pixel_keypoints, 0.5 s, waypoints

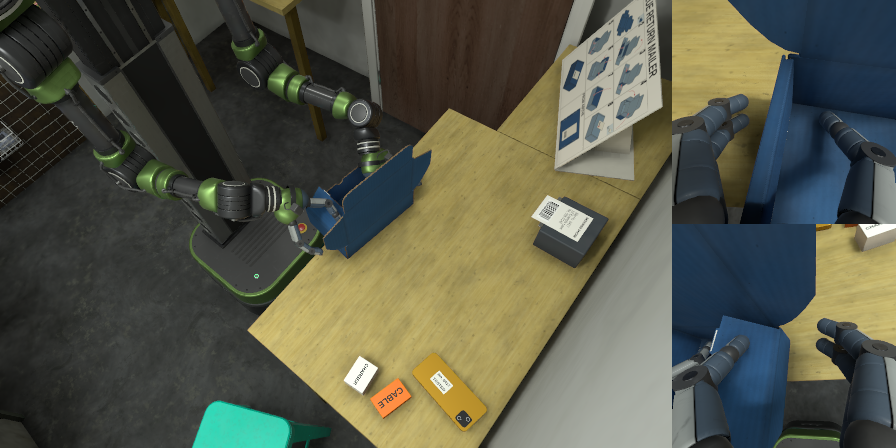R -22 27 1129, 73 61 29, -60 79 -15, 72, tips 0 -47 145, 12 43 147, -12 42 147. L 184 -81 1266, 69 68 26, -65 74 -20, 75, tips 0 47 145, 12 -45 147, -12 -46 147. Base. Camera 1913, -14 -50 -86

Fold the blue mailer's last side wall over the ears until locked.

R470455528513493526486529524t500500500i500500500m500500500 L537409504557473507577438504t500499501i500500500m500500500 B500500500
